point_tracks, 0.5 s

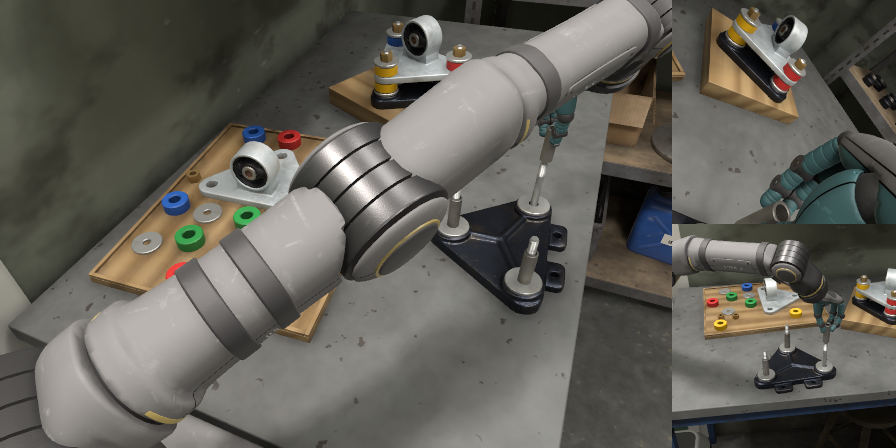R 271 -115 657, 5 74 67, 4 -68 74, 8, tips 12 29 105, 20 49 106, 5 50 106. Base. Camera 516, -6 -74 -67
0: (576.3, 37.8, 0.576)
1: (554.9, 137.5, 0.647)
2: (548.9, 125.2, 0.668)
3: (0.012, 0.029, 0.105)
4: (0.020, 0.049, 0.106)
5: (0.005, 0.050, 0.106)
base: (0.000, 0.000, 0.000)

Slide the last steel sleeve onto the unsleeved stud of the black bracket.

0: (574.1, 46.2, 0.582)
1: (552.1, 141.8, 0.657)
2: (547.9, 132.9, 0.671)
3: (0.013, 0.038, 0.102)
4: (0.019, 0.046, 0.104)
5: (0.005, 0.044, 0.104)
